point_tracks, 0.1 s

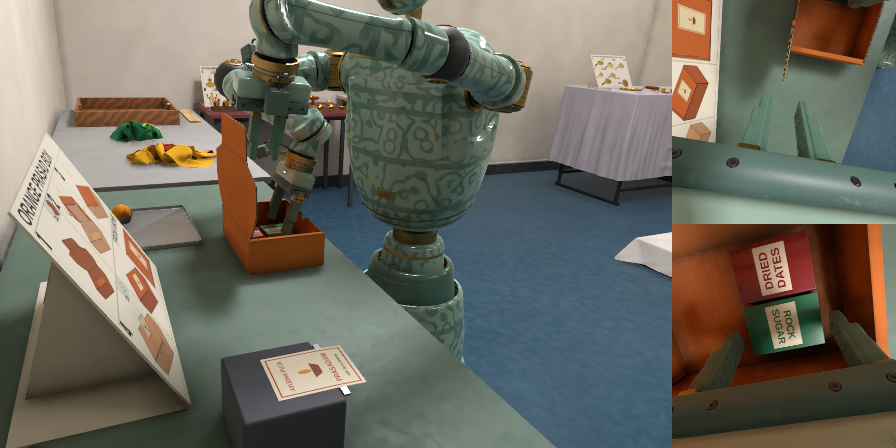R -124 -8 1132, -34 92 19, -42 -33 85, 88. L -117 -118 833, -19 85 49, 92 -1 38, 24. Base. Camera 428, 4 -94 -34
0: (295.9, 167.9, 1.109)
1: (286.6, 227.7, 1.085)
2: (270.6, 211.9, 1.178)
10: (272.4, 76.8, 0.774)
11: (275.7, 150.8, 0.841)
12: (248.9, 149.6, 0.824)
base: (0.000, 0.000, 0.000)

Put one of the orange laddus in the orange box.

0: (289.5, 143.1, 1.097)
1: (282.3, 203.1, 1.072)
2: (263.2, 189.6, 1.161)
10: (272.4, 76.7, 0.774)
11: (275.7, 150.7, 0.842)
12: (248.9, 149.6, 0.825)
